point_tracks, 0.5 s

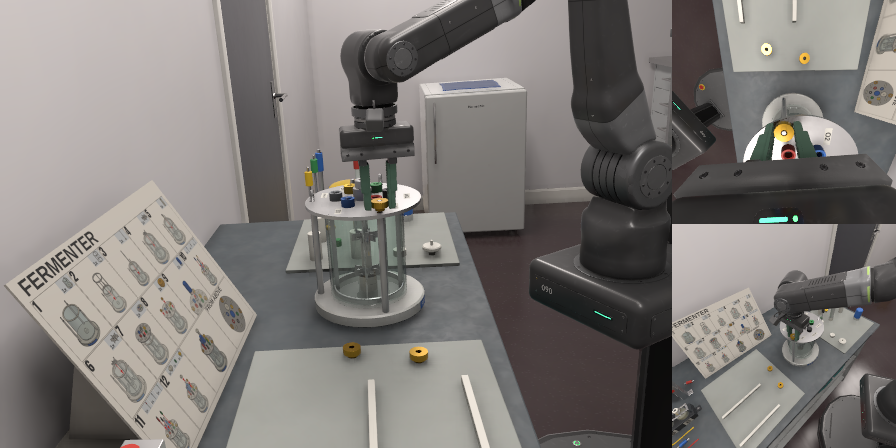R 69 -37 989, 8 94 32, -100 8 -1, 27. Base. Camera 512, -8 -94 -32
0: (374.3, 125.0, 0.951)
1: (393.2, 198.8, 0.990)
2: (363.9, 201.3, 0.989)
base: (0.000, 0.000, 0.000)

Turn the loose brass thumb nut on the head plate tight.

0: (374.4, 124.8, 0.950)
1: (386.0, 202.7, 0.972)
2: (371.7, 197.0, 1.007)
